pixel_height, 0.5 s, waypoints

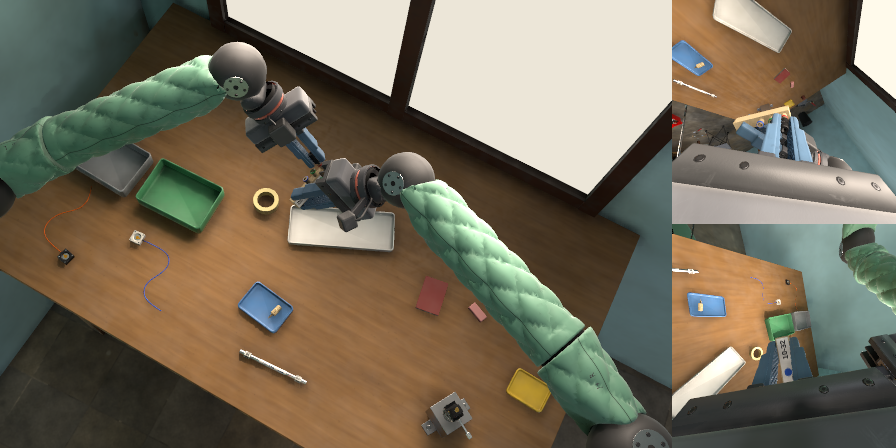R -9 1142 506, -77 62 11, -57 -77 29, 17. L 8 1103 567, 57 76 -30, 82 -49 31, 11. Camera 1471, 4 93 37, 100 -4 0

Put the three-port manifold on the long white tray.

R303198328500500500483 L312156368572597462489
